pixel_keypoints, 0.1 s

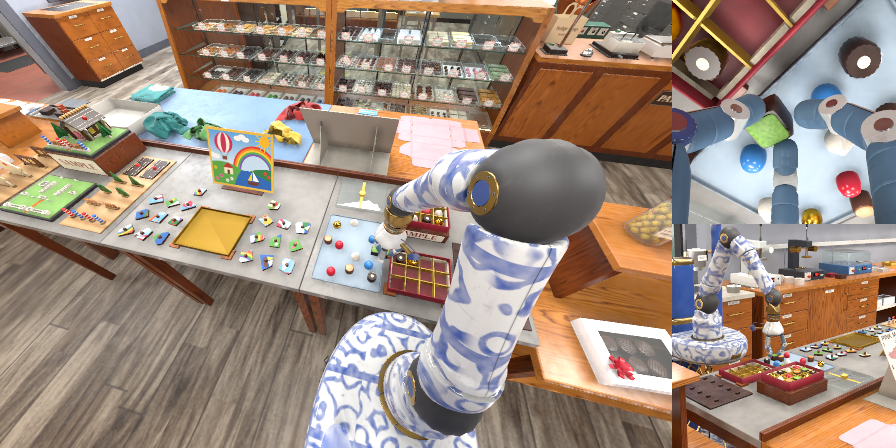R 159 97 735, -1 60 80, -100 3 -3, 25, tips 0 -23 146, 14 8 144, -19 12 146. Base. Camera 714, 0 -61 -80

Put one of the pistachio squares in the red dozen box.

R572513495568544496558546494t500504498i500500500m504494498 B500500500
